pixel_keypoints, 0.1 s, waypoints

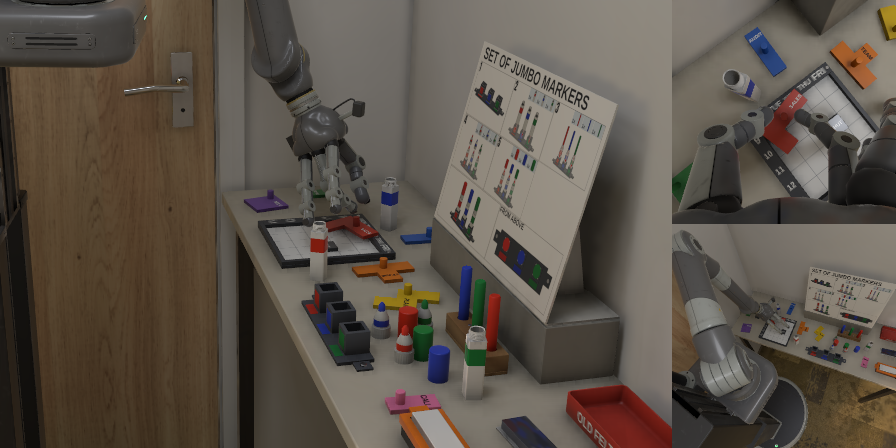R 33 -48 1905, 47 87 11, -42 33 -85, 28, tips 0 -27 176, 30 124 157, 0 24 178, -30 124 157. Base. Camera 691, 3 -94 -35

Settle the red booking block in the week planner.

R486376500521459499513469502t500503499i500499501m500495499r500499501 B500500500
